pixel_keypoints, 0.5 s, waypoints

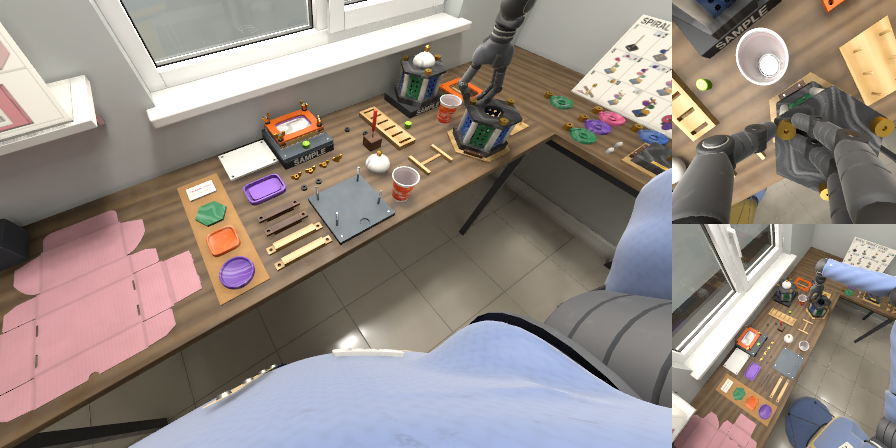R 474 -432 886, 1 56 83, 100 6 -6, 16, tips 0 -20 177, 15 19 179, -15 18 179. Base. Camera 650, 0 -56 -83

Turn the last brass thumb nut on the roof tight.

R653255502633309506638314497t500512496i500493497m500491497 B500500500
